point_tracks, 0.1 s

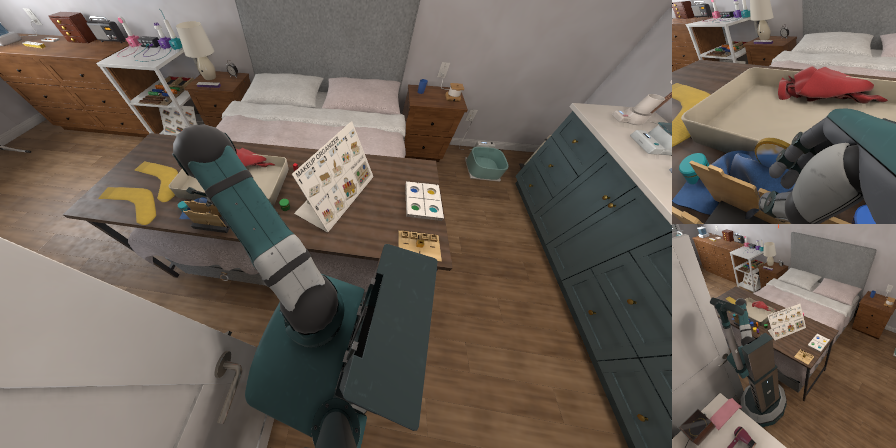R -519 -93 923, -69 44 58, 7 -76 65, 16, tips 15 31 124, 21 62 125, 4 62 125. Base. Head -70 55. Camera 1648, 0 -57 -82
0: (220.3, 184.7, 0.853)
1: (207.1, 203.4, 0.912)
2: (210.9, 197.4, 0.935)
3: (0.015, 0.031, 0.124)
4: (0.021, 0.062, 0.125)
5: (0.004, 0.062, 0.125)
base: (0.000, 0.000, 0.000)
head: (-1.221, 0.958)

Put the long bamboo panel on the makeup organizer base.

0: (222.5, 188.4, 0.870)
1: (209.4, 206.5, 0.928)
2: (213.0, 200.5, 0.951)
4: (0.021, 0.063, 0.126)
head: (-1.220, 0.959)
